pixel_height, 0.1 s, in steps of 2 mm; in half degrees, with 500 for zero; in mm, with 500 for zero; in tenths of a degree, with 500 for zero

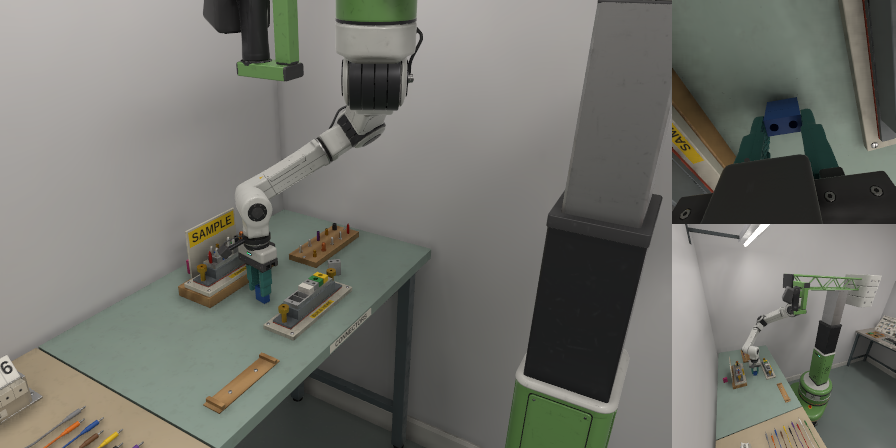R -198 771 1261, 0 100 0, 73 0 -69, 34. Base. Camera 1614, 0 43 90, 100 1 0

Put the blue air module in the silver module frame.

R259286422500500500494 B500500500
